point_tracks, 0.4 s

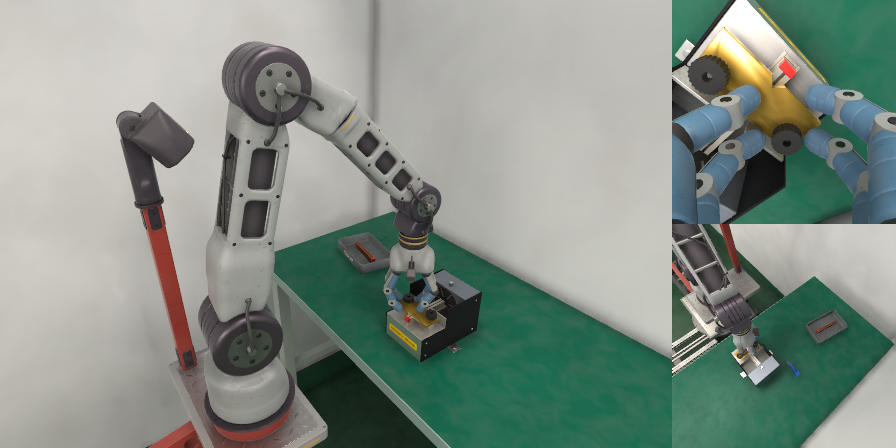R 164 171 997, 3 88 47, -99 -4 15, 30, tips 19 -23 147, 18 23 147, -18 23 147, -18 -22 148. Base. Camera 715, -3 -89 -46
0: (411.1, 254.0, 0.941)
1: (420.0, 300.4, 0.993)
2: (397.2, 298.8, 1.001)
3: (0.019, -0.023, 0.147)
4: (0.018, 0.023, 0.147)
5: (-0.018, 0.023, 0.147)
6: (-0.018, -0.022, 0.148)
base: (0.000, 0.000, 0.000)

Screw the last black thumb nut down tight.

0: (414.5, 253.6, 0.941)
1: (421.7, 297.2, 1.003)
2: (401.3, 301.6, 0.991)
5: (-0.018, 0.023, 0.146)
6: (-0.018, -0.024, 0.148)
